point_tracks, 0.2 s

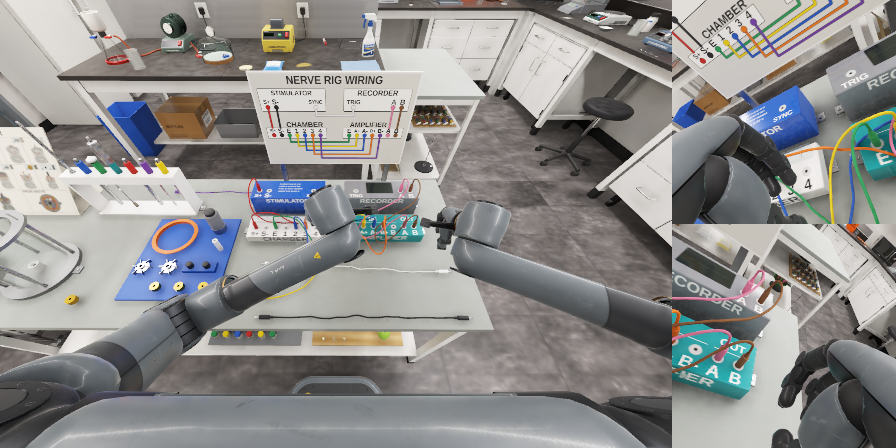R 283 37 633, 0 62 78, 34 -74 58, 9, tips 17 29 107, 26 64 109, 6 44 75, -13 40 67. L -29 9 626, 0 62 79, 33 74 -58, 27, tips 17 -25 124, 25 -68 125, 6 -69 125, -13 -40 67. Base. Head 0 52. Camera 664, 0 -62 -79
0: (456.9, 206.8, 0.539)
1: (438.5, 240.7, 0.625)
2: (439.4, 232.6, 0.642)
3: (0.017, 0.029, 0.107)
4: (0.026, 0.064, 0.109)
5: (0.006, 0.044, 0.075)
6: (-0.013, 0.040, 0.067)
10: (322.1, 194.6, 0.532)
11: (326.9, 233.1, 0.612)
12: (321.6, 220.0, 0.640)
13: (0.017, -0.025, 0.124)
14: (0.025, -0.068, 0.125)
15: (0.006, -0.069, 0.125)
16: (-0.013, -0.040, 0.067)
base: (0.000, 0.000, 0.000)
head: (0.000, 0.907)

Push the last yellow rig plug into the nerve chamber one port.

0: (456.8, 206.8, 0.539)
1: (438.5, 240.7, 0.625)
2: (439.4, 232.6, 0.642)
3: (0.018, 0.028, 0.108)
4: (0.025, 0.064, 0.109)
5: (0.006, 0.044, 0.074)
10: (322.1, 194.6, 0.532)
11: (327.6, 235.0, 0.609)
12: (320.9, 218.3, 0.644)
13: (0.017, -0.009, 0.126)
14: (0.027, -0.086, 0.127)
15: (0.006, -0.053, 0.112)
16: (-0.013, -0.040, 0.068)
